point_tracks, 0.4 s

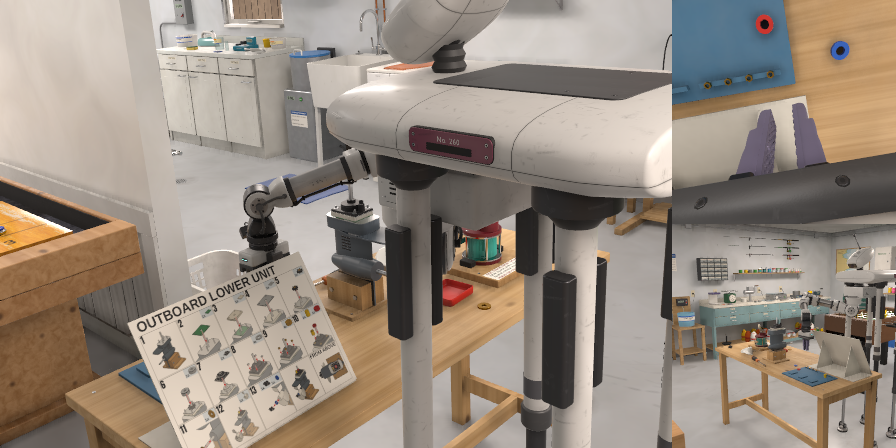R -152 162 1717, 7 94 33, 68 -29 67, 17. Base. Camera 858, -7 -94 -33
0: (262.5, 245.1, 1.677)
1: (261.8, 297.5, 1.704)
2: (274.0, 291.7, 1.729)
base: (0.000, 0.000, 0.000)

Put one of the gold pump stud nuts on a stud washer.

0: (259.1, 285.7, 1.693)
1: (258.1, 336.8, 1.721)
2: (270.9, 330.7, 1.745)
